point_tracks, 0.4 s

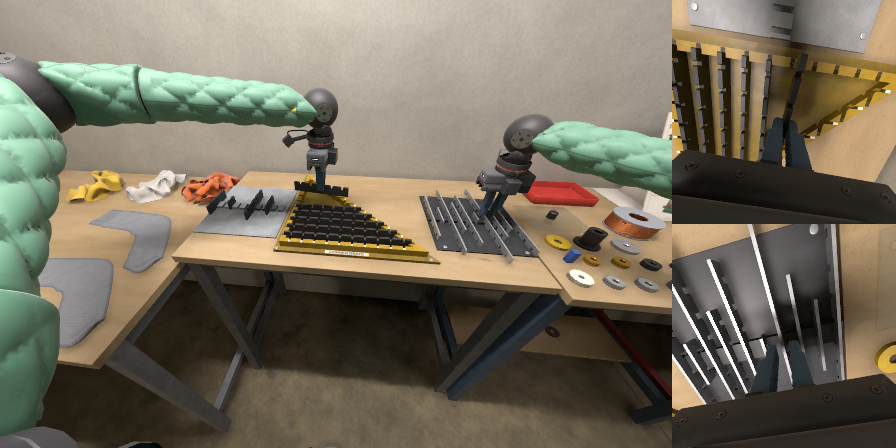R 435 -39 638, 1 78 63, 99 6 -9, 16. L -45 -114 668, -3 77 63, 19 -62 76, 6. Base. Head 6 39. Camera 414, 0 -78 -63
0: (507.8, 170.4, 0.562)
1: (481.1, 209.0, 0.639)
2: (494.3, 209.8, 0.636)
10: (319.4, 144.8, 0.592)
11: (321.1, 182.7, 0.678)
12: (319.0, 186.9, 0.658)
base: (0.000, 0.000, 0.000)
head: (0.108, 0.673)

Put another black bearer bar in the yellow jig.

0: (507.8, 170.4, 0.562)
1: (481.1, 209.0, 0.639)
2: (494.3, 209.7, 0.636)
10: (322.1, 152.3, 0.605)
11: (322.9, 189.0, 0.689)
12: (321.8, 192.4, 0.673)
